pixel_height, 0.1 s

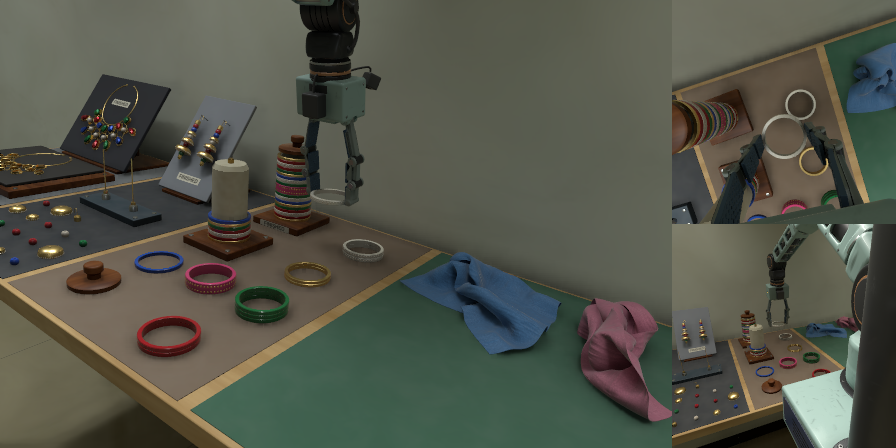R 15 236 842, 10 99 11, 78 -1 -62, 70. Base. Camera 355, 3 34 94, 100 -9 0

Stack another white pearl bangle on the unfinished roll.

R305164153499500501490 B500500500
